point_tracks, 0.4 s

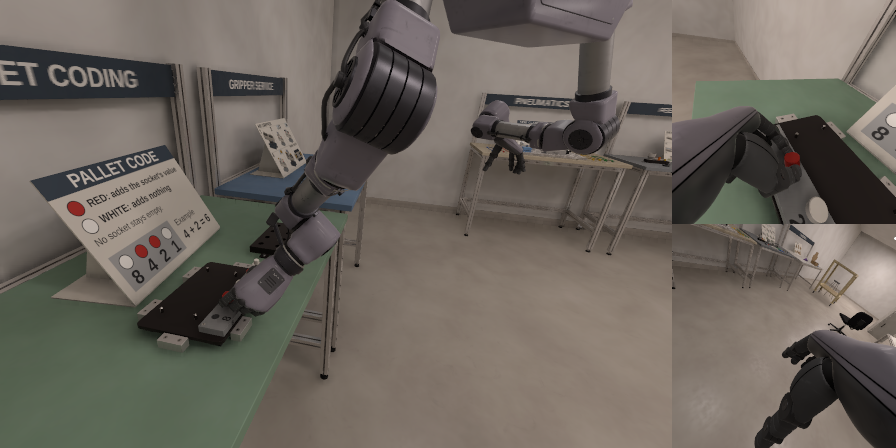R 619 -209 1198, -8 86 50, 98 -1 17, 96, tips 15 -12 123, 26 105 124, 5 106 125, -16 106 122, -40 102 103. L -212 153 645, -64 47 60, 39 -48 79, 7, tips 22 -31 123, 22 -61 126, 5 -45 63, -12 -43 55, -28 -41 50. Base. Camera 1301, 6 -92 -39
0: (510.2, 136.0, 1.138)
1: (484.9, 167.3, 1.188)
2: (512.4, 168.0, 1.208)
3: (0.015, -0.012, 0.123)
4: (0.026, 0.105, 0.124)
5: (0.005, 0.106, 0.125)
6: (-0.016, 0.106, 0.122)
7: (-0.040, 0.102, 0.103)
10: (260.1, 276.2, 0.573)
11: (234.9, 293.8, 0.656)
12: (226.3, 302.6, 0.635)
13: (0.022, -0.031, 0.123)
14: (0.022, -0.061, 0.126)
15: (0.005, -0.045, 0.063)
16: (-0.012, -0.043, 0.055)
17: (-0.028, -0.041, 0.050)
base: (0.000, 0.000, 0.000)

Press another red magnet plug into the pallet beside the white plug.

0: (510.4, 135.7, 1.139)
1: (485.1, 167.0, 1.189)
2: (512.6, 167.7, 1.209)
10: (260.3, 275.3, 0.573)
11: (234.3, 294.4, 0.654)
12: (228.0, 300.9, 0.638)
13: (0.019, -0.056, 0.114)
14: (0.020, -0.032, 0.112)
16: (-0.012, -0.043, 0.056)
